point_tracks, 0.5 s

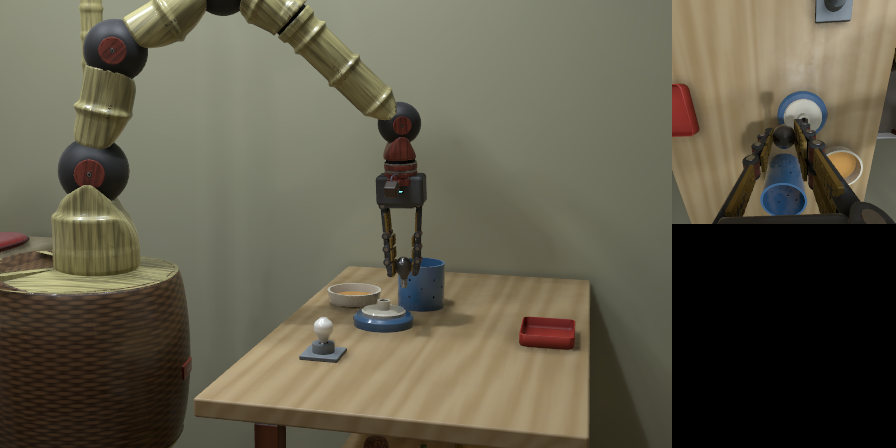R 133 79 1873, 5 98 21, -97 -1 25, 32. Camera 1404, 0 -99 -17
0: (400.9, 203.5, 1.848)
1: (415.9, 263.7, 1.867)
2: (389.6, 263.2, 1.880)

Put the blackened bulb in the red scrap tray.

0: (429.3, 209.6, 1.822)
1: (448.9, 269.3, 1.839)
2: (426.6, 268.4, 1.866)
